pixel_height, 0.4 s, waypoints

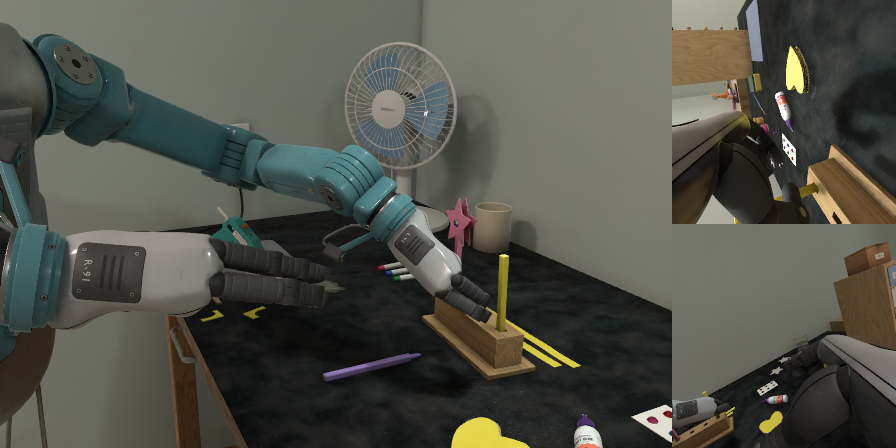R -68 174 433, 47 42 77, 88 -15 -46, 96, tips 15 -12 123, 21 106 124, 4 106 125. L 173 314 685, 71 66 26, -28 -7 96, 16, tips 17 -25 106, 17 -68 107, 7 -43 74. Camera 402, 0 29 96, 100 0 0

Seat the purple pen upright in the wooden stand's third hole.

R247278228 L451304092550546521501t500500500i500500500m499500500
